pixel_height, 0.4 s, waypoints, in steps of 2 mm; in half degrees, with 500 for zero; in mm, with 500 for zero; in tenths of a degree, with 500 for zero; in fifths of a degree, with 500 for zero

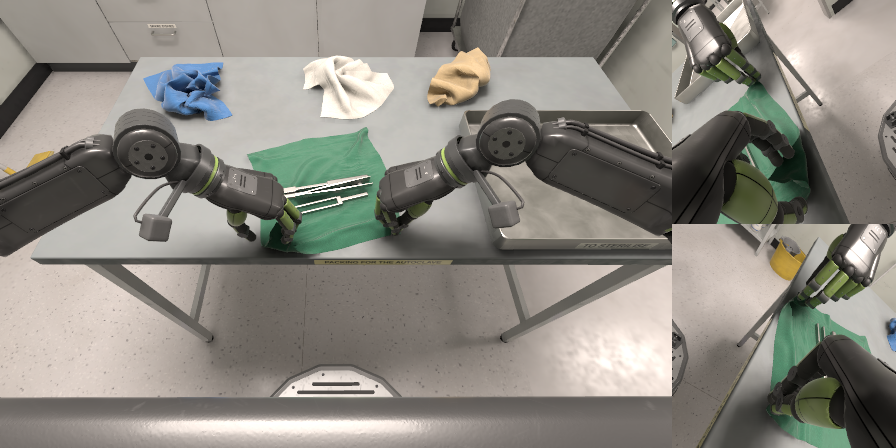R 102 469 287, 0 100 1, -100 0 1, 0, tips 14 43 125, 22 48 125, 6 50 127, -10 43 56, -22 42 51. L -112 466 270, 1 100 0, -100 1 -7, 41, tips 15 -19 124, 24 -74 125, 6 -74 126, -10 -41 66, -21 -39 59. Base. Head 0 58. Camera 1325, 0 85 53, 100 0 0

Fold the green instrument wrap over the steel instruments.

R395225428t505533485i498486494m498484490r500500500l501499501 L279234424501492500499t500500500i500500500m500500500r500500500l500500500 B500500500
